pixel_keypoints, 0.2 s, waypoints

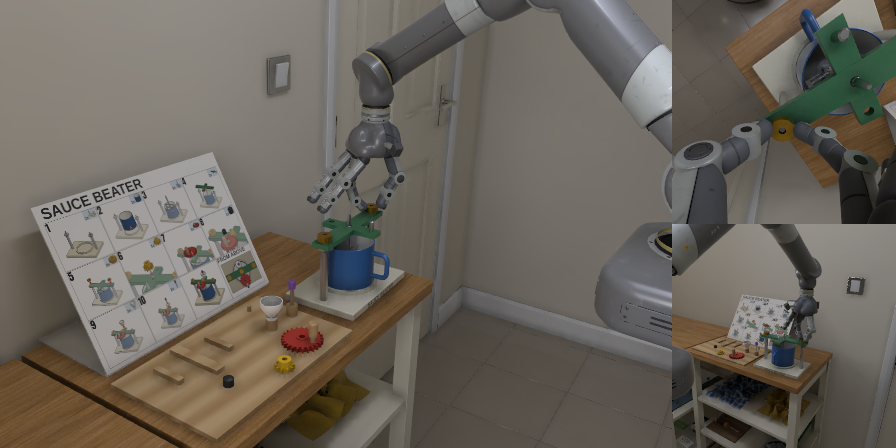R 76 -50 1442, -3 92 38, -92 13 -36, 22, tips 0 -25 176, 30 122 159, 0 20 178, -30 122 159. Camera 669, 3 -93 -38

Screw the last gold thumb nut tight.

R537382501539463496529463505t500529487i500492506m500457476r500492506
